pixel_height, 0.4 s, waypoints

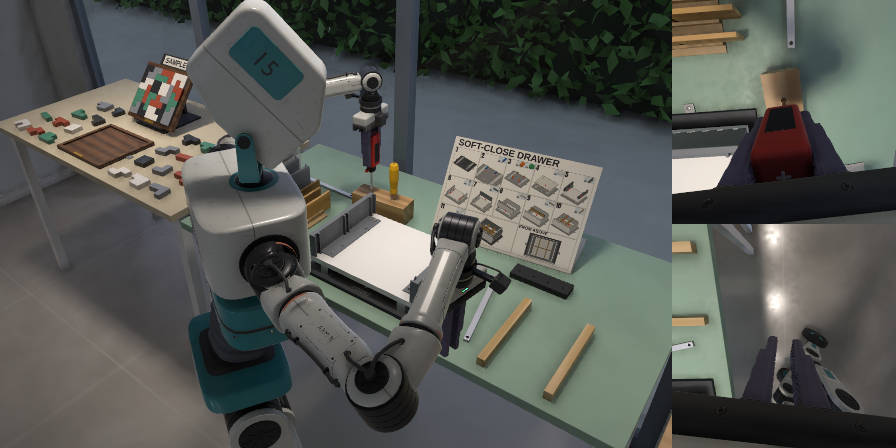R 181 813 790, 0 100 0, -76 0 -65, 18. L 79 851 1624, 1 100 0, 58 -1 82, 42. Base. Camera 1027, -2 56 83, 100 4 0

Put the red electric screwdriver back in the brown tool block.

R447344214500500500500 L371171131499500500490 B500500500
